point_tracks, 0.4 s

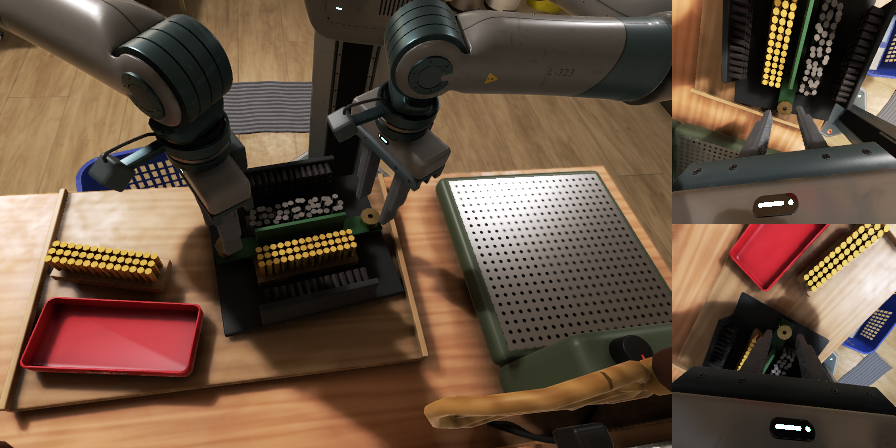R -159 9 540, -10 52 85, -60 -71 37, 45. L 61 -33 592, -9 52 85, -60 -71 37, 45. Base. Camera 590, 10 -52 -85
0: (206.0, 175.9, 0.438)
1: (233.1, 246.6, 0.528)
2: (210.5, 213.4, 0.551)
10: (391.8, 148.0, 0.490)
11: (361.6, 187.5, 0.603)
12: (388.5, 216.5, 0.580)
base: (0.000, 0.000, 0.000)

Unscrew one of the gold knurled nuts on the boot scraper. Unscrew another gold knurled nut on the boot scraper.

0: (205.2, 176.8, 0.440)
1: (232.9, 247.4, 0.529)
2: (210.5, 214.4, 0.553)
10: (391.8, 148.0, 0.492)
11: (361.6, 187.7, 0.605)
12: (388.3, 216.6, 0.581)
